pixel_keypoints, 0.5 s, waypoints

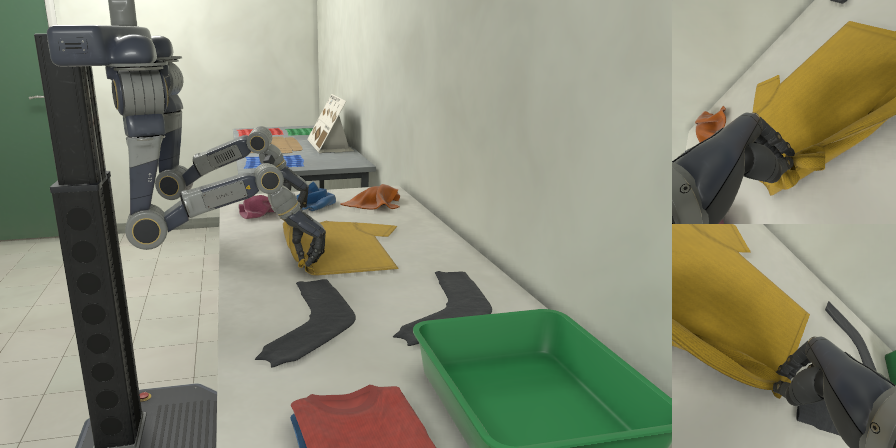R -75 89 1472, -10 95 29, 98 5 20, 0, tips 15 36 125, 22 51 126, 6 52 125, -12 47 122, -28 49 109. L -129 -37 1729, -10 95 31, -99 -6 -16, 0, tips 14 -38 124, 22 -50 125, 2 -47 124, -12 -47 122, -28 -84 110. Base. Camera 1377, -1 -95 -31

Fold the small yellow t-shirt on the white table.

R481481501472548500477548499t506544474i496475487m499487493r500501500 L477433507468488508475490507t507460477i496525486m503509495r500499500l500500500 B500500500
